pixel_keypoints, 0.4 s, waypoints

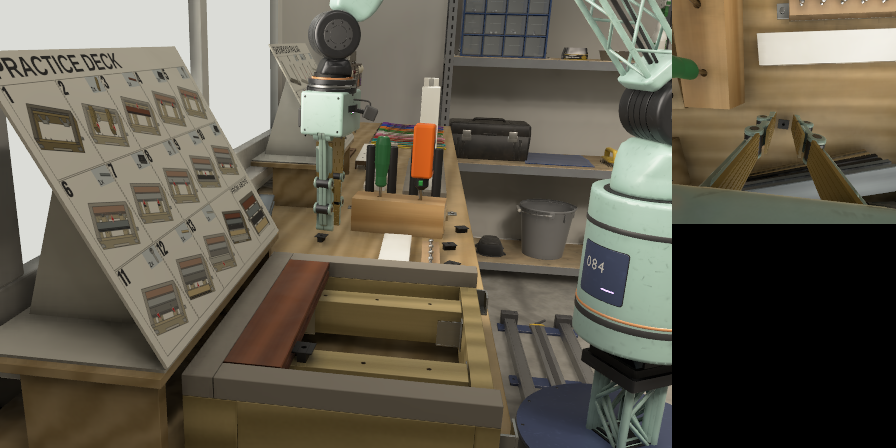R -14 -17 1250, -3 96 28, -31 26 -92, 32. Base. Camera 388, 3 -96 -28

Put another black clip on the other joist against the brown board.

R493416506 B500500500
